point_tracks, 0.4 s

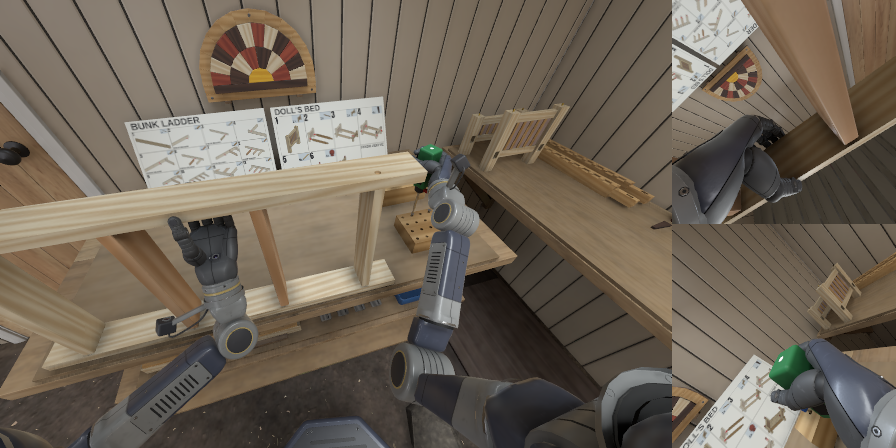R 209 -184 649, -58 -54 60, 81 -45 37, 2, tips 14 27 127, 23 48 113, 4 38 106, -12 47 117, -34 84 110. L -232 -25 364, -2 -71 -71, 29 67 -68, 63, tips 15 -9 124, 21 -87 125, 4 -87 126, -12 -87 122, -27 -80 109. Base. Head -4 45. Camera 1395, 0 -71 -71
0: (453.1, 172.5, 0.576)
1: (410.7, 155.1, 0.645)
2: (416.3, 152.3, 0.653)
3: (0.014, 0.027, 0.127)
4: (0.023, 0.048, 0.113)
5: (0.004, 0.038, 0.106)
6: (-0.012, 0.047, 0.117)
7: (-0.034, 0.084, 0.110)
10: (210.4, 255.7, 0.449)
11: (175.1, 225.3, 0.335)
12: (183.1, 190.3, 0.392)
13: (0.015, -0.009, 0.124)
14: (0.021, -0.087, 0.125)
15: (0.004, -0.087, 0.126)
16: (-0.012, -0.087, 0.122)
17: (-0.027, -0.080, 0.109)
base: (0.000, 0.000, 0.000)
head: (-0.070, 0.784)

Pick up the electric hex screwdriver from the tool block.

0: (452.6, 173.5, 0.578)
1: (410.7, 155.8, 0.647)
2: (415.9, 153.2, 0.655)
3: (0.012, 0.050, 0.122)
4: (0.019, 0.037, 0.107)
5: (0.002, 0.023, 0.089)
6: (-0.011, 0.040, 0.113)
7: (-0.033, 0.084, 0.110)
10: (210.2, 254.8, 0.448)
11: (175.6, 220.7, 0.340)
12: (182.0, 192.1, 0.386)
13: (0.020, -0.071, 0.098)
14: (0.020, -0.048, 0.117)
15: (0.004, -0.066, 0.122)
16: (-0.012, -0.078, 0.121)
17: (-0.027, -0.081, 0.109)
